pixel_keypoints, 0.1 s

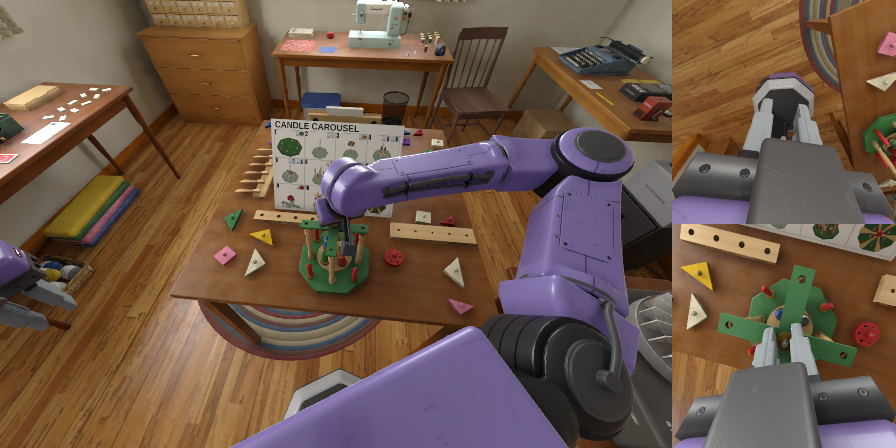R -4 -7 586, -13 25 96, 95 -25 19, 18. L -440 134 373, 0 62 79, 61 -63 49, 27. Base. Camera 1426, 0 -61 -79

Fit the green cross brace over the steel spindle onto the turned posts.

R505474513492500512503495509 L130576501233610500198646500 B500500500
